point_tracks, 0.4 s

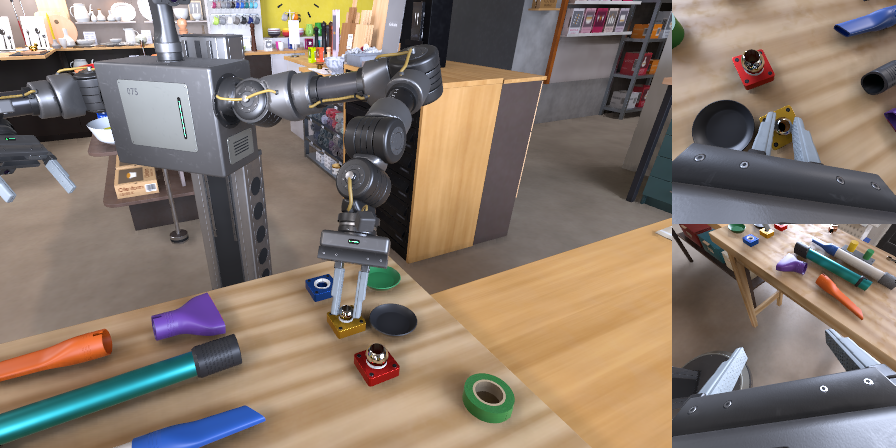R -564 -65 765, 66 75 -2, -27 21 -94, 110. L 17 136 643, -14 98 -14, -98 -12 17, 24. Camera 458, 0 -88 -47
0: (-0.3, 141.7, 0.768)
1: (70.1, 184.7, 0.826)
2: (3.8, 193.5, 0.704)
10: (355.7, 234.3, 0.660)
11: (332.1, 305.6, 0.647)
12: (359.0, 309.8, 0.640)

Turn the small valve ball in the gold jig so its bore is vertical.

0: (-0.3, 141.7, 0.768)
1: (70.1, 184.8, 0.826)
2: (3.8, 193.5, 0.704)
10: (355.5, 235.1, 0.660)
11: (328.8, 305.9, 0.649)
12: (362.4, 311.2, 0.639)
